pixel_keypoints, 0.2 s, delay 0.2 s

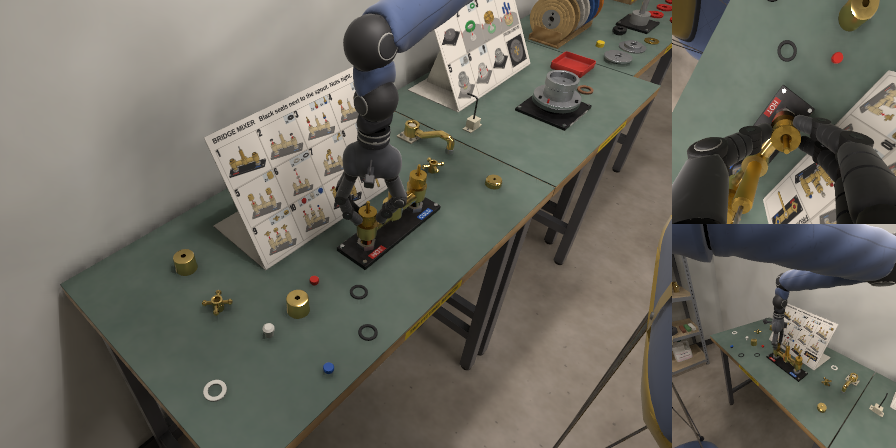R 67 -22 1092, 0 73 68, -98 -13 13, 29, tips 0 -26 176, 15 21 177, -15 29 179. Camera 844, 0 -73 -69

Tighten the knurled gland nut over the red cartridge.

R534410503547484502517477505t500492500i500513500m500504500
